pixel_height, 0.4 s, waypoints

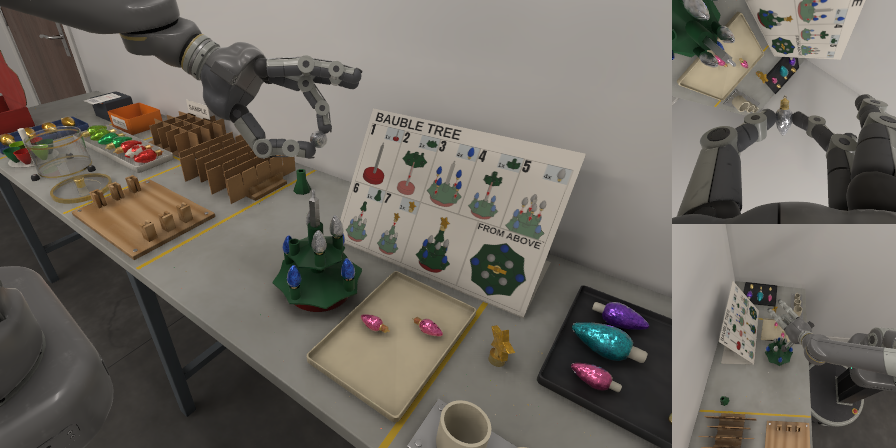R -42 240 596, 81 54 -22, 58 -74 34, 20, tips 0 -23 176, 30 100 174, 0 21 178, -30 100 174. Base. Camera 571, -1 56 83, 100 2 0

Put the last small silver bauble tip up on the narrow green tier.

R292165274437468492485t500505499i500500500m500493498r500500500 B500500500
